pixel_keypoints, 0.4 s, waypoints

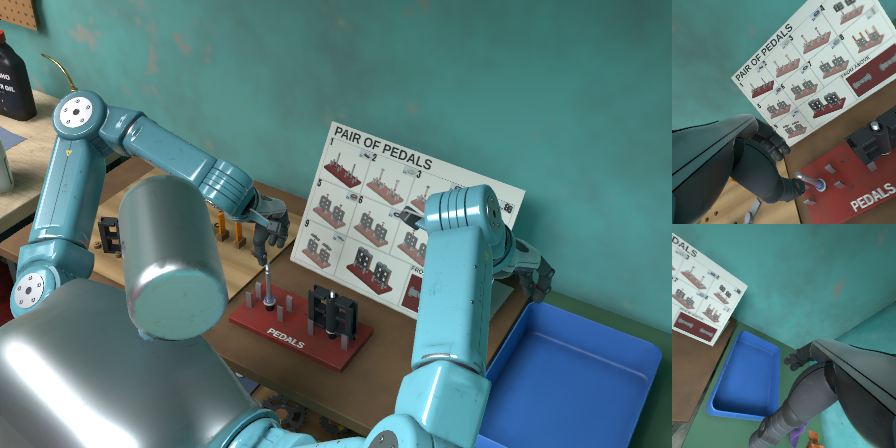R 213 107 1031, -1 80 61, 83 -33 45, 96, tips 15 -12 123, 21 106 124, 4 106 125. L -117 46 1424, -1 80 60, -41 54 -73, 40, tips 15 -19 125, 21 -75 125, 4 -74 125. Base. Camera 1067, 1 -80 -60

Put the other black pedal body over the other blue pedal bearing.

R676513500629647500694597500t500500500 L359431551359525549372497549t500500500i500500500m500500500
